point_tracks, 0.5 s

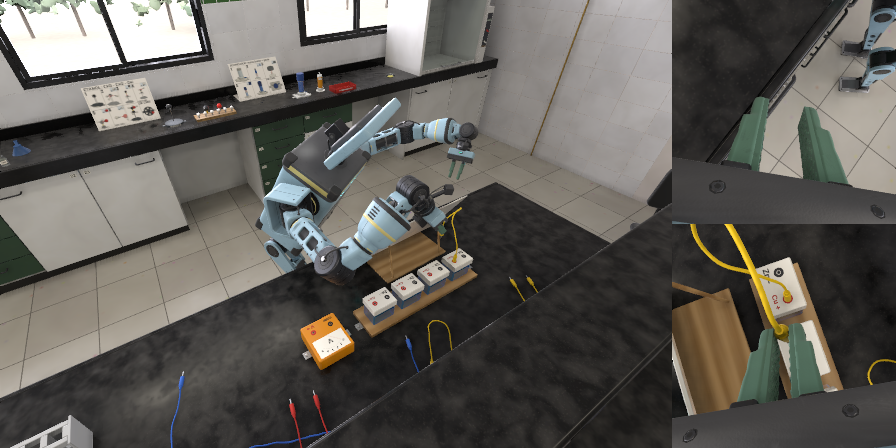R 330 15 1063, 57 51 64, 39 52 -76, 10. L 552 -224 1569, -26 95 18, -84 -31 45, 26. Base. Camera 956, -3 -78 -63
0: (424.1, 207.1, 0.986)
1: (436.2, 225.2, 1.075)
2: (442.1, 230.2, 1.052)
10: (461.5, 149.7, 1.547)
11: (448.3, 173.8, 1.579)
12: (458.0, 176.3, 1.558)
base: (0.000, 0.000, 0.000)

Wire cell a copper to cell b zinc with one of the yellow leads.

0: (437.6, 244.1, 0.984)
1: (438.4, 253.1, 1.093)
2: (444.8, 255.5, 1.083)
10: (461.6, 149.7, 1.547)
11: (448.3, 173.9, 1.579)
12: (458.1, 176.3, 1.558)
